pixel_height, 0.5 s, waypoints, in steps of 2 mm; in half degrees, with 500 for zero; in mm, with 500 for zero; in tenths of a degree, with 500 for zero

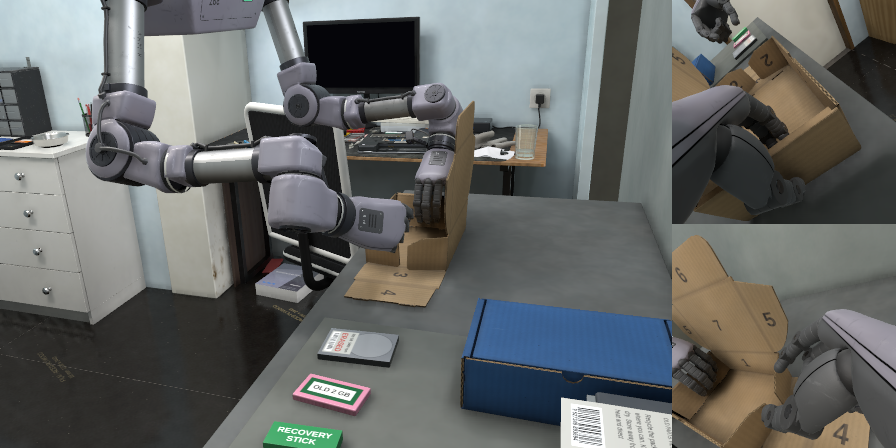R 67 341 923, 15 51 85, 98 2 -18, 21, tips 15 21 124, 23 71 126, 5 44 74, -11 40 66, -27 37 59. L 174 426 1198, -3 100 -6, 37 6 93, 35, tips 15 -24 124, 23 -73 125, 5 -75 125, -13 -73 122, -33 -72 109. Base. Camera 1297, -2 34 94, 100 5 0

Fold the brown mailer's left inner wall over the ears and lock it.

R377225481480489500501t500500500i500500500m500500499r500500500l500500500 L426218429501497499476t500490498i500508499m500507499r500503500l501505500 B500500500
